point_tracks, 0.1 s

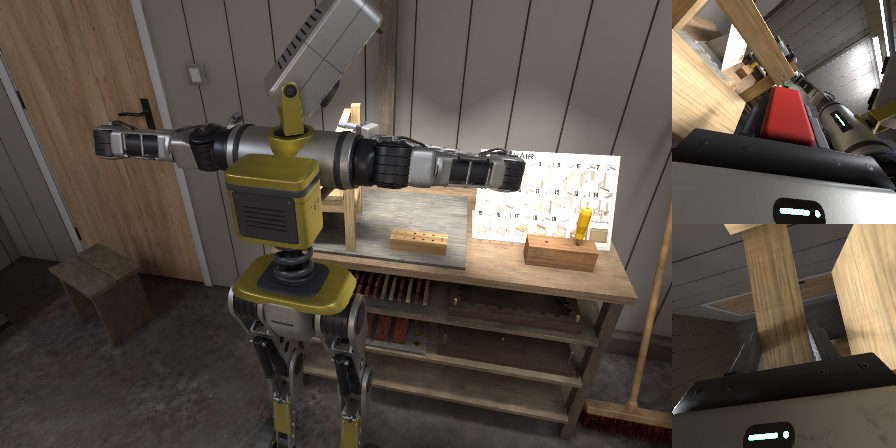R 22 -266 1332, -71 -34 61, 5 85 52, 59. L -197 -250 1318, 97 8 -23, -21 -22 -95, 42. Base. Camera 1620, -4 -85 -53
0: (372.8, 144.3, 1.258)
1: (341.8, 122.7, 1.311)
2: (342.9, 147.7, 1.352)
10: (232.7, 138.1, 1.346)
11: (265.7, 135.3, 1.289)
12: (272.9, 143.7, 1.348)
base: (0.000, 0.000, 0.000)

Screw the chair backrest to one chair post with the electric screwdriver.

0: (372.0, 144.7, 1.257)
1: (341.4, 124.1, 1.312)
2: (342.2, 145.9, 1.349)
10: (227.1, 138.0, 1.350)
11: (260.3, 135.8, 1.297)
12: (266.5, 142.8, 1.347)
